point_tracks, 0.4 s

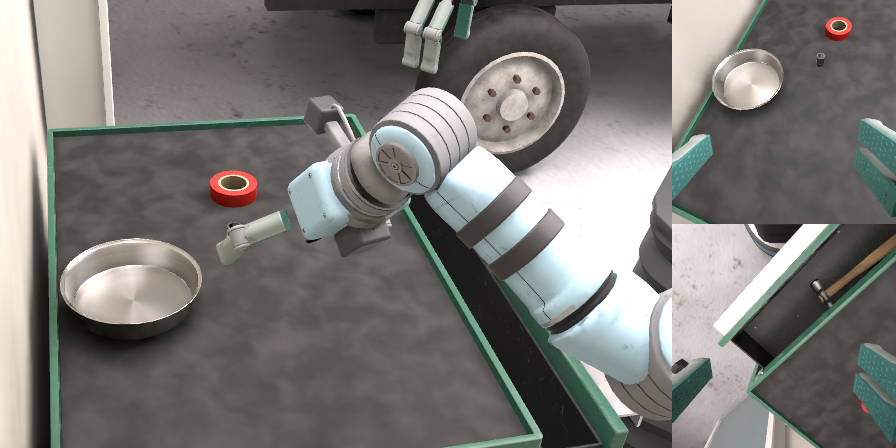R 138 -226 1195, -8 82 56, -50 45 -74, 120. L -46 15 848, -48 33 82, 81 -19 55, 120. Camera 1620, 8 -82 -56
0: (454.6, -38.5, 1.127)
1: (461.2, 35.4, 1.246)
2: (417.1, 68.7, 1.143)
10: (347.9, 193.6, 0.750)
11: (345.6, 224.3, 0.887)
12: (219.0, 254.7, 0.809)

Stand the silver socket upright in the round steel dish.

0: (454.6, -38.3, 1.128)
1: (461.5, 35.6, 1.247)
2: (417.4, 68.9, 1.144)
10: (294.0, 195.5, 0.856)
11: (287.8, 214.8, 0.993)
12: (181.2, 255.9, 0.907)
